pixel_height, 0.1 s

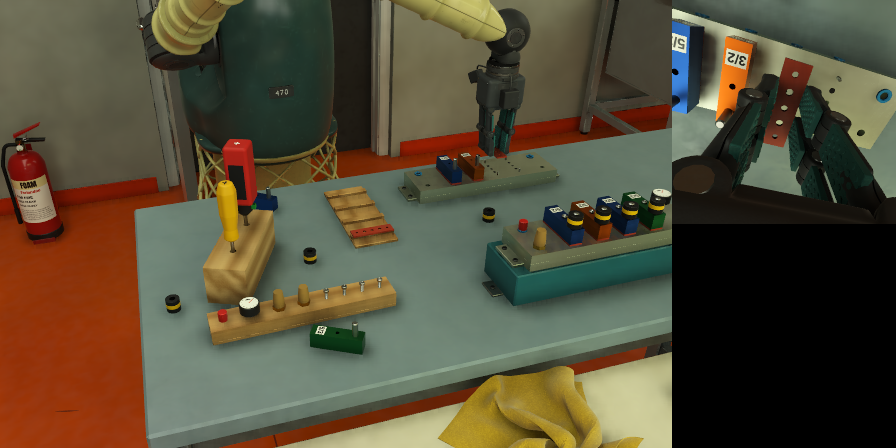R 317 586 1274, 0 100 0, 96 0 27, 21. Base. Camera 677, -1 52 85, 100 2 0

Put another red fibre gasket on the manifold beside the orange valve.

R493146082500500499479 B500500500
